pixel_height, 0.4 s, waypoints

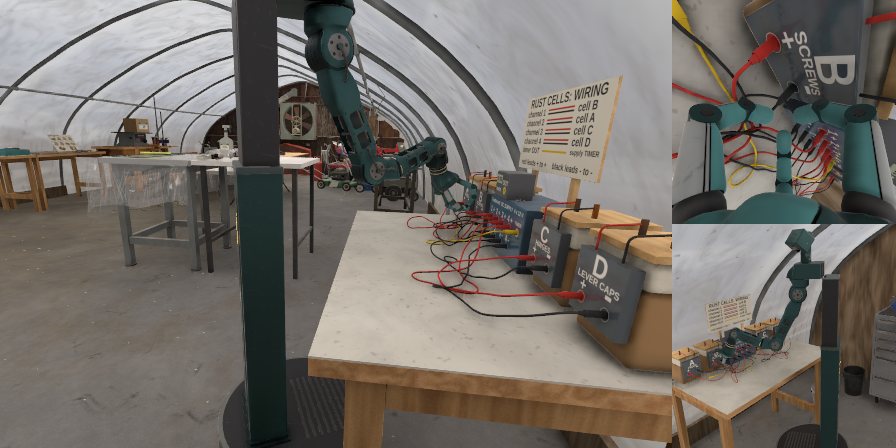R 457 230 1139, 61 72 -32, 20 -54 -82, 26, tips 0 -22 137, 18 11 137, -18 11 136. Base. Camera 327, 1 25 97, 100 -2 0

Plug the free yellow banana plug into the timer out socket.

R451201127519492506499t500501500i499500500m500500500 B500500499
